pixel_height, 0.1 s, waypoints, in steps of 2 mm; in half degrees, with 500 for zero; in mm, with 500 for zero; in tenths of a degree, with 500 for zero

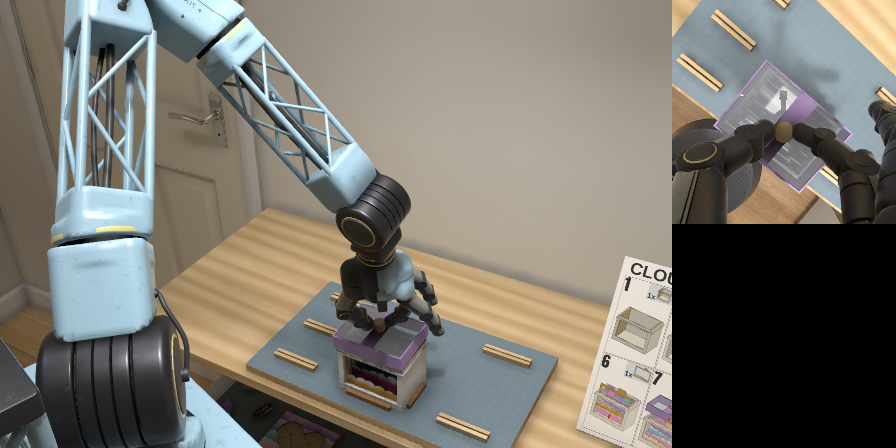R 38 798 982, 3 95 32, 100 -6 8, 16, tips 0 -21 176, 30 94 176, 0 18 178, -30 94 177. Base. Camera 1767, -2 53 85, 100 4 0

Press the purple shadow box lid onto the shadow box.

R379319484501500500484t500511496i500500501m500483493r500500500 B500500500
